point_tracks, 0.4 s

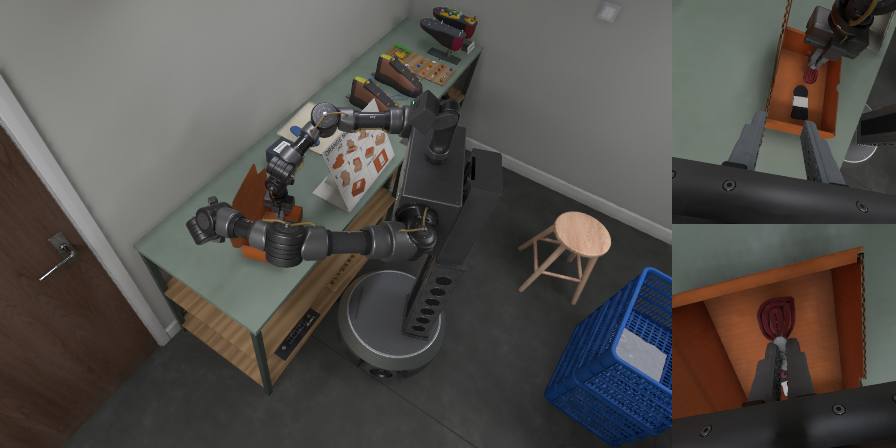R -222 -29 1720, -6 60 80, 97 24 -11, 8. L -348 11 1458, 19 -2 98, 97 18 -18, 36. Base. Camera 1443, 6 -60 -80
0: (277.8, 196.4, 1.624)
1: (276.0, 215.0, 1.722)
2: (282.6, 216.6, 1.719)
10: (215.4, 227.3, 1.341)
11: (239.5, 227.6, 1.453)
12: (224.1, 224.7, 1.463)
base: (0.000, 0.000, 0.000)

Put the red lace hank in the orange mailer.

0: (278.7, 204.9, 1.665)
1: (276.8, 222.7, 1.763)
2: (283.0, 224.2, 1.760)
10: (215.5, 227.2, 1.341)
11: (239.6, 227.5, 1.453)
12: (224.1, 224.6, 1.463)
